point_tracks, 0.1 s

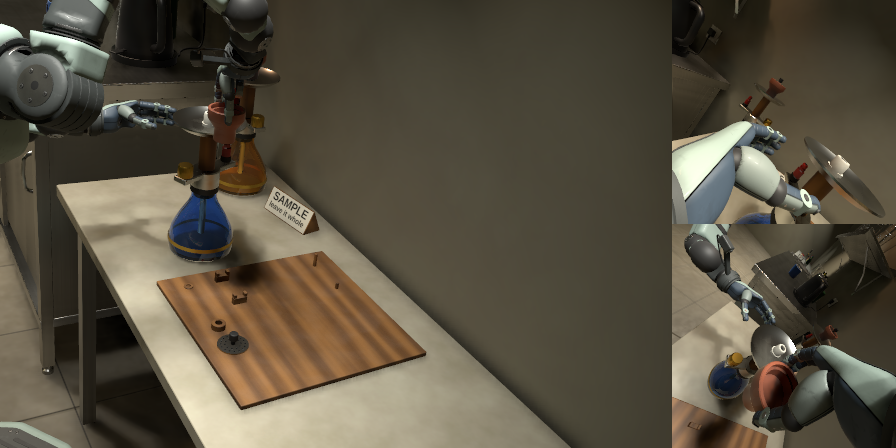R -199 -202 1349, -15 87 46, -27 -49 83, 58, tips 13 4 105, 21 74 105, 6 75 105, -8 36 47. L -348 -209 1495, 96 25 -14, -24 42 -87, 76, tips 12 5 104, 18 -83 105, 3 -84 105, -10 -83 102. Base. Camera 834, 15 -87 -46
0: (230.1, 45.1, 1.293)
1: (228.0, 118.7, 1.316)
2: (221.4, 102.9, 1.382)
3: (0.013, 0.004, 0.105)
4: (0.021, 0.074, 0.105)
5: (0.006, 0.075, 0.105)
6: (-0.008, 0.036, 0.047)
10: (105.5, 104.5, 1.511)
11: (149.7, 125.6, 1.453)
12: (170.8, 111.2, 1.537)
13: (0.012, 0.005, 0.104)
14: (0.018, -0.083, 0.105)
15: (0.003, -0.084, 0.105)
16: (-0.010, -0.083, 0.102)
base: (0.000, 0.000, 0.000)

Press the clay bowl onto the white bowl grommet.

0: (224.2, 21.2, 1.326)
1: (224.0, 92.0, 1.358)
2: (214.8, 80.1, 1.408)
3: (0.016, 0.047, 0.094)
4: (0.018, 0.052, 0.102)
5: (0.005, 0.052, 0.100)
6: (-0.008, 0.035, 0.047)
10: (105.6, 104.6, 1.512)
11: (149.8, 125.7, 1.453)
12: (170.9, 111.2, 1.537)
14: (0.018, -0.084, 0.106)
15: (0.003, -0.084, 0.106)
